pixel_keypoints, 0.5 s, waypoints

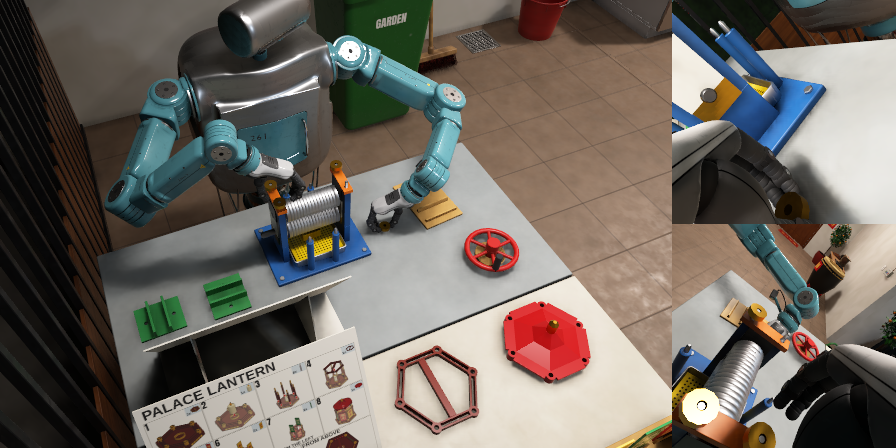R -130 -66 1351, 1 64 77, 98 -15 12, 46, tips 15 16 124, 21 77 125, 4 77 125. L 131 2 1609, 0 64 77, 99 -11 9, 21, tips 16 -27 124, 21 -62 125, 4 -63 126. Base. Camera 1246, 0 -65 -76

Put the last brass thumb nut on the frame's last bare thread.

R438399500427459500459453500t500500500i500500500m500500500 L550420454552467456542469457t500485496i499510497m500507498 B500501500
